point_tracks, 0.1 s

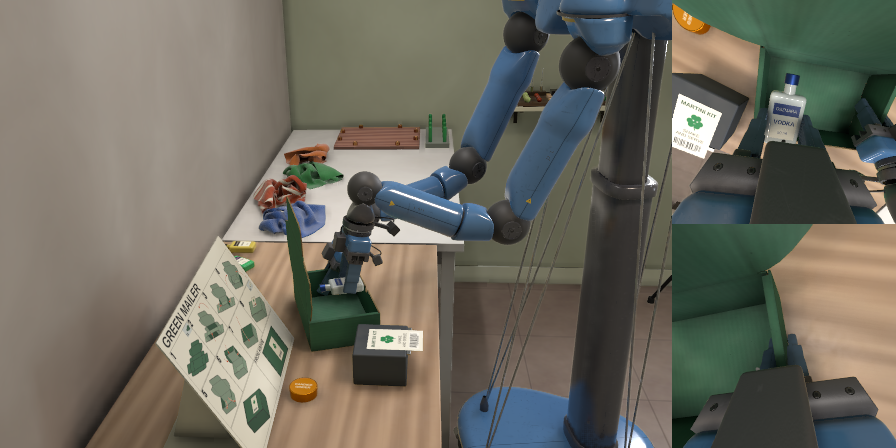R -33 163 1766, -48 84 26, -20 -38 90, 13. L 26 131 1552, -16 92 35, -19 -38 91, 45. Base. Camera 871, -4 -92 -39
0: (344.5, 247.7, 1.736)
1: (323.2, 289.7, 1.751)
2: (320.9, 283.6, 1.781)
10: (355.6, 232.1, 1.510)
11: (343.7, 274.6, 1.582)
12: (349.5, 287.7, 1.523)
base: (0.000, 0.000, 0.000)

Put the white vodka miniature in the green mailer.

0: (344.5, 248.6, 1.736)
1: (322.6, 289.7, 1.754)
2: (321.0, 285.4, 1.776)
10: (355.5, 232.1, 1.510)
11: (343.8, 275.1, 1.580)
12: (349.2, 287.2, 1.525)
